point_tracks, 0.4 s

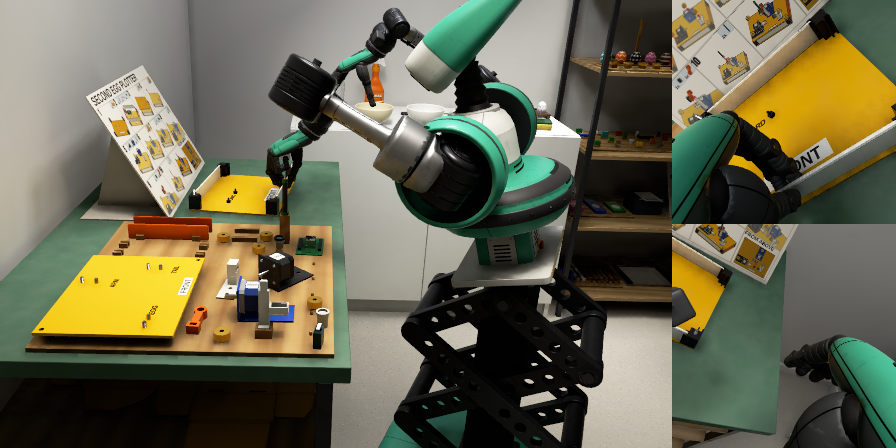R 37 -319 1639, -3 92 38, -95 -14 26, 96, tips 15 -12 123, 21 106 124, 4 106 125, -13 107 122, -28 104 102. L -121 -99 1516, -4 94 34, 100 6 -5, 0, tips 15 -40 124, 24 -52 125, 7 -54 125, -10 -43 56, -22 -42 51. Base. Camera 1378, 3 -92 -38
0: (351.3, 51.5, 1.593)
1: (371.2, 101.4, 1.624)
2: (328.0, 97.3, 1.654)
3: (0.015, -0.012, 0.123)
4: (0.021, 0.106, 0.124)
5: (0.004, 0.106, 0.125)
6: (-0.013, 0.107, 0.122)
7: (-0.028, 0.104, 0.102)
10: (284.5, 131.8, 1.475)
11: (288.2, 181.7, 1.516)
12: (279.9, 181.3, 1.517)
13: (0.015, -0.040, 0.124)
14: (0.024, -0.052, 0.125)
15: (0.007, -0.054, 0.125)
16: (-0.010, -0.043, 0.056)
17: (-0.022, -0.042, 0.051)
base: (0.000, 0.000, 0.000)

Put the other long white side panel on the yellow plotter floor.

0: (351.3, 51.5, 1.593)
1: (371.2, 101.3, 1.624)
2: (328.0, 97.3, 1.654)
10: (284.3, 134.1, 1.476)
11: (288.2, 183.8, 1.518)
12: (279.9, 183.4, 1.519)
13: (0.016, -0.059, 0.116)
14: (0.021, -0.040, 0.120)
15: (0.005, -0.044, 0.120)
base: (0.000, 0.000, -0.001)
